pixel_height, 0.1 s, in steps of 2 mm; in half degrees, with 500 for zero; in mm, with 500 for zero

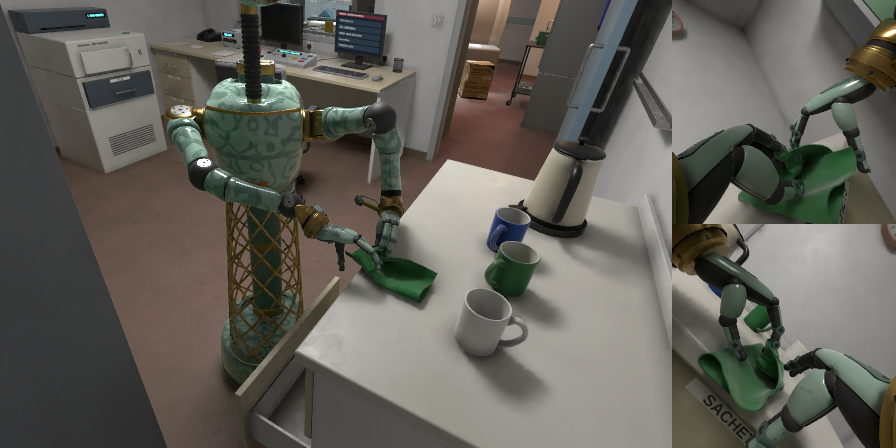R 83 539 645, 45 86 -25, 75 -51 -42, 81, tips 13 -10 103, 18 89 104, 3 90 105. L 130 528 686, -29 66 -69, -19 67 72, 24, tips 13 -21 104, 18 -57 105, 4 -58 105. Camera 1440, 3 56 83, 100 -6 0

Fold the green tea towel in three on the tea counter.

R358268445500500500500t500500500i500500500m500500500 L378250456500500500501t500500500i500500500m500500500
